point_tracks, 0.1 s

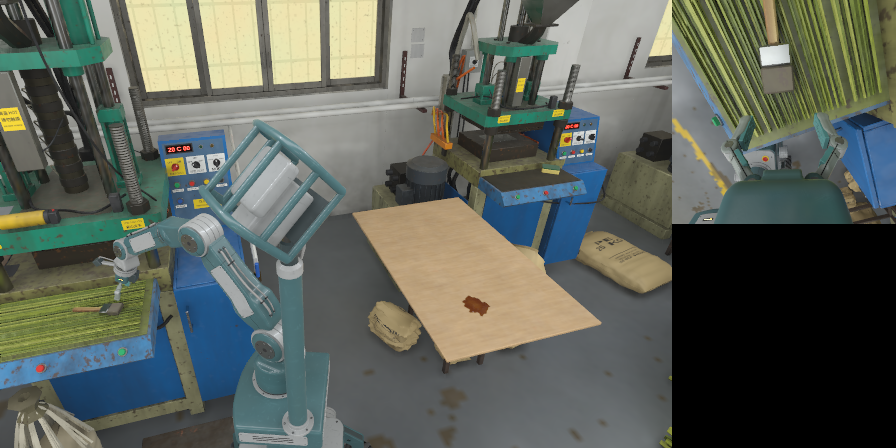R -740 234 1486, -34 79 51, 5 -53 85, 64. Base. Camera 1147, 0 -85 -52
0: (124.7, 265.0, 1.425)
1: (115.6, 298.8, 1.450)
2: (127.1, 282.9, 1.521)
base: (0.000, 0.000, 0.000)

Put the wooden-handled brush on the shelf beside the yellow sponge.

0: (123.1, 266.6, 1.424)
1: (113.9, 301.4, 1.445)
2: (125.2, 284.1, 1.522)
